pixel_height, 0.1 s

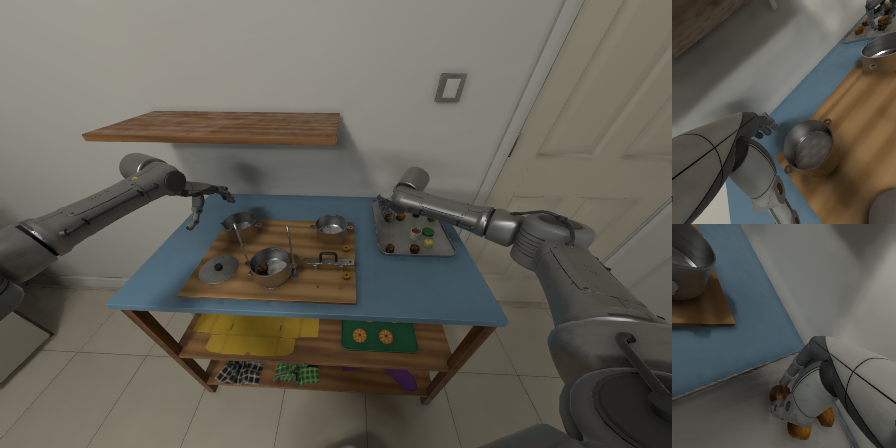R 204 525 717, 17 98 9, -48 0 88, 11, tips 15 30 134, 16 69 136, 7 47 74, -11 44 65. L -403 437 600, 0 100 1, -36 1 -93, 104, tips 6 32 120, 25 -134 120, 7 -133 121, -11 -135 117. Base. Head -14 38. Camera 552, 0 62 79, 100 0 0

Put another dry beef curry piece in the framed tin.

R387213038500500500489t501506499i500494499m500500499r500501499 L213215115500500500500t500501499m500499500 B500500500
